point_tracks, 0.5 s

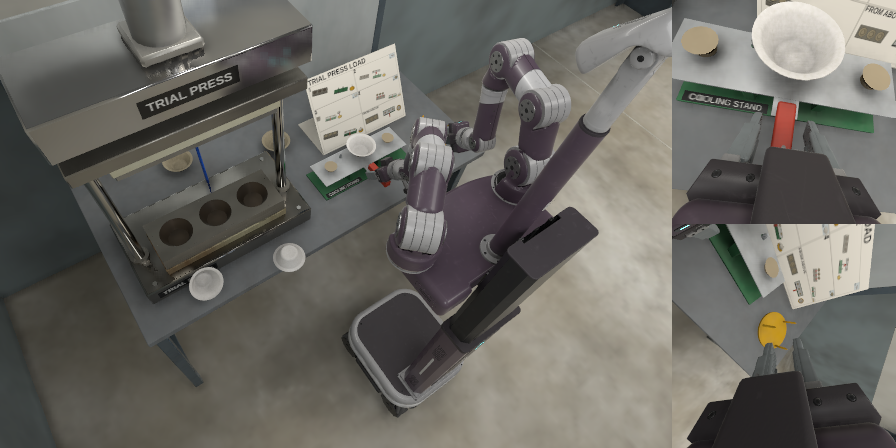R 377 -311 1583, -29 -27 92, -17 -93 -32, 26. L 151 -196 1689, -42 -8 90, 82 -46 34, 60. Base. Camera 2209, 7 -52 -85
0: (462.6, 136.5, 1.473)
1: (444.4, 139.9, 1.591)
2: (443.2, 126.6, 1.576)
10: (393.2, 169.4, 1.581)
11: (384.2, 165.6, 1.703)
12: (367.1, 174.8, 1.676)
base: (0.000, 0.000, 0.000)

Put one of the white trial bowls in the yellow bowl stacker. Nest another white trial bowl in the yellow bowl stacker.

0: (432.2, 145.2, 1.506)
1: (411.0, 148.3, 1.616)
2: (407.7, 136.1, 1.597)
10: (385.8, 171.6, 1.517)
11: (376.2, 167.0, 1.638)
12: (358.2, 175.7, 1.609)
